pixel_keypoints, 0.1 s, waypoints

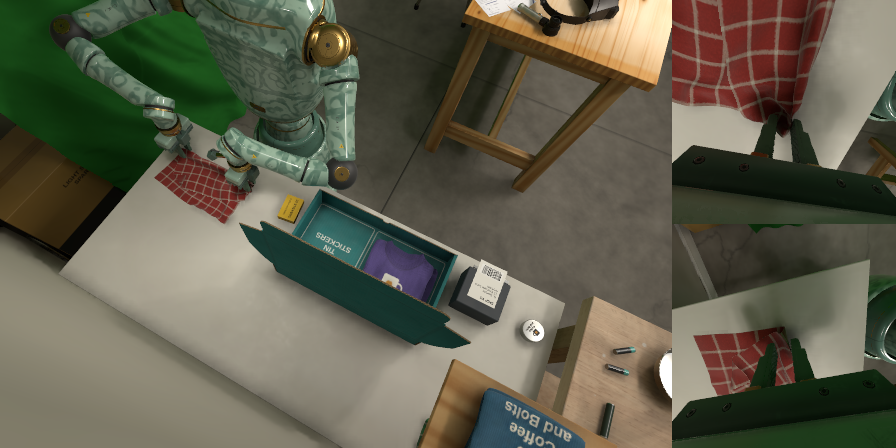R -490 -237 1243, -2 38 92, 47 -81 35, 20. L -271 -125 1201, -2 39 92, 47 -81 36, 20. Base. Camera 1864, 2 -39 -92

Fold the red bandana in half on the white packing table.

R334355498344396498353382498 L405408498417431498410446498 B500500500
